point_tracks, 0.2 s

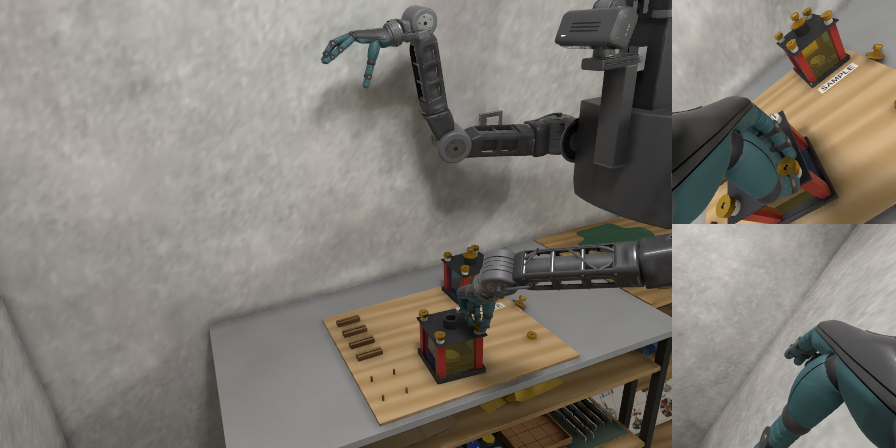R 28 -379 1179, -49 84 22, -84 -39 -38, 96, tips 15 -12 123, 21 106 124, 4 106 125, -13 107 122. L 333 235 1110, 10 92 38, 25 35 -90, 16, tips 16 -31 124, 24 -62 126, 6 -62 125, -10 -42 56. Base. Camera 830, -10 -91 -39
0: (370.8, 25.4, 1.153)
1: (365.2, 82.3, 1.201)
2: (326.5, 58.3, 1.158)
3: (0.015, -0.012, 0.123)
4: (0.021, 0.106, 0.124)
5: (0.004, 0.106, 0.125)
6: (-0.013, 0.107, 0.122)
10: (478.3, 278.6, 1.064)
11: (481.4, 327.7, 1.093)
12: (473.3, 319.2, 1.126)
13: (0.016, -0.031, 0.124)
14: (0.024, -0.062, 0.126)
15: (0.006, -0.062, 0.125)
16: (-0.010, -0.042, 0.056)
base: (0.000, 0.000, 0.000)

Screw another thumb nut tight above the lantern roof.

0: (370.7, 25.3, 1.153)
1: (365.1, 82.1, 1.201)
2: (326.4, 58.1, 1.157)
10: (477.8, 278.9, 1.063)
11: (477.5, 326.5, 1.099)
12: (476.7, 321.0, 1.119)
13: (0.016, -0.046, 0.119)
14: (0.022, -0.052, 0.123)
15: (0.006, -0.056, 0.122)
